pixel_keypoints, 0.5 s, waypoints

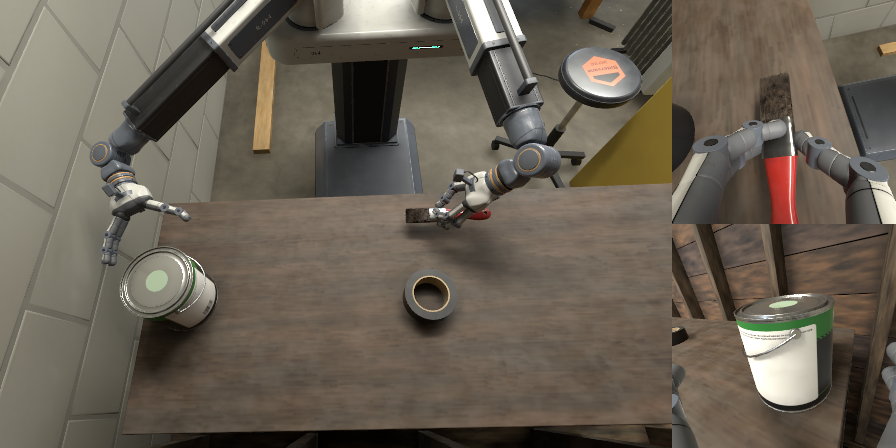R -416 40 844, 51 82 -27, -86 50 -10, 126, tips 0 -95 132, 12 94 134, -12 94 133. L 250 -32 910, -55 36 75, 19 -82 54, 16, tips 0 17 143, 12 -6 141, -12 -26 147. Camera 885, -5 -42 -91

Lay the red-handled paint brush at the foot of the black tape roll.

R294461500t500500500i500500500m500500500 L615466527578490521577501528t500488496i500492505m500522492
